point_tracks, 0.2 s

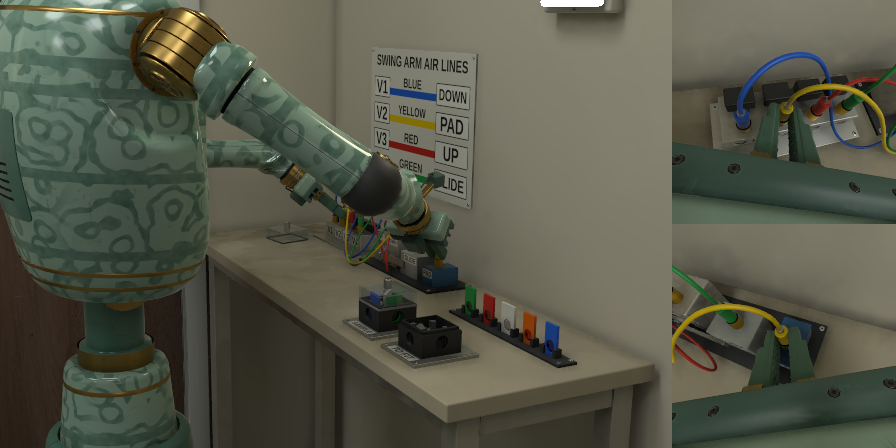R 192 52 1804, 41 50 76, 85 11 -52, 11. L 9 -28 2166, 76 62 18, 6 20 -98, 11. Base. Camera 507, 1 -98 -21
0: (414.1, 218.8, 1.712)
1: (428.3, 249.5, 1.812)
2: (443.2, 251.6, 1.796)
10: (298.6, 177.7, 2.145)
11: (339.6, 212.1, 2.150)
12: (338.7, 209.5, 2.181)
base: (0.000, 0.000, 0.000)

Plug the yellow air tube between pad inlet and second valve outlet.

0: (414.2, 218.2, 1.712)
1: (425.7, 248.5, 1.815)
2: (446.2, 251.3, 1.793)
10: (298.6, 177.2, 2.144)
11: (339.9, 212.1, 2.143)
12: (338.5, 208.3, 2.188)
